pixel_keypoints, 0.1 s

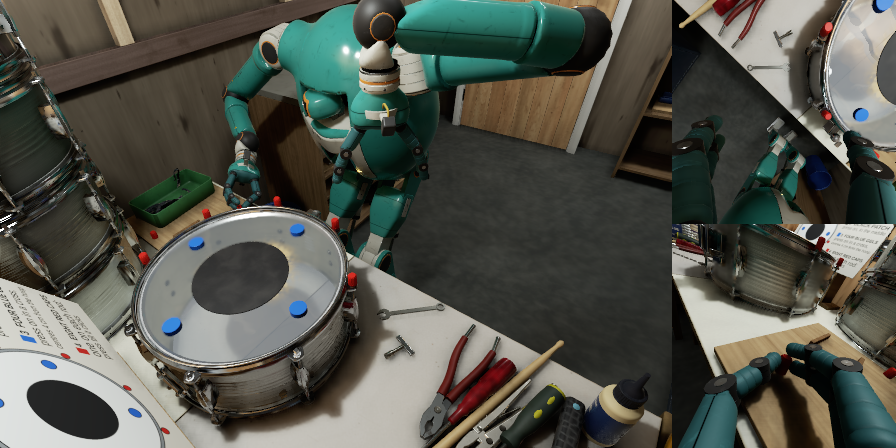R -261 -55 1023, 5 83 -55, -94 -15 -31, 6, tips 0 -12 145, 12 10 145, -12 12 147. L 77 -90 649, 8 78 62, -100 8 3, 126, tips 0 75 146, 12 -74 146, -12 -74 146. Base. Camera 1378, -7 -77 -64

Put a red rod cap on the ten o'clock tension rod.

R408420502408471501402469503t500505498i500500500m500493497 Lt500500500i500500500m500500500 B500500500
